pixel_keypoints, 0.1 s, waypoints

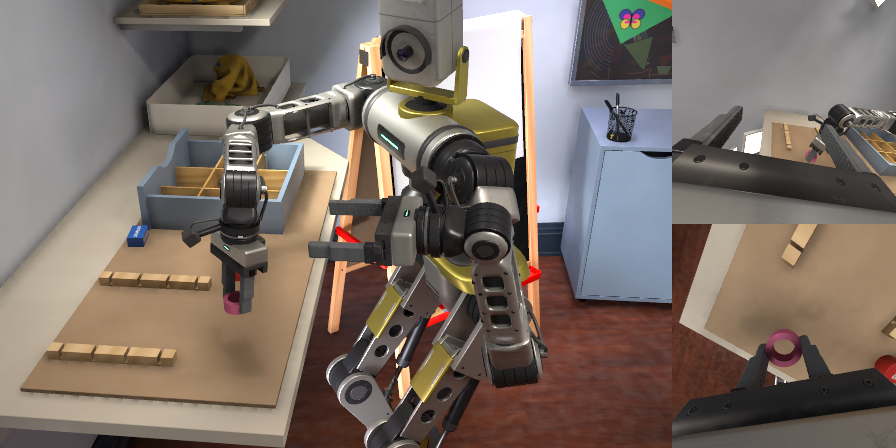R -174 132 1330, -8 91 41, -63 -36 69, 43. L -10 5 1016, -97 -3 23, 22 -46 86, 110. Base. Camera 859, -1 -88 -48

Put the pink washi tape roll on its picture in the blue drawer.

R399502511405604511387584508 L579509500 B500500500
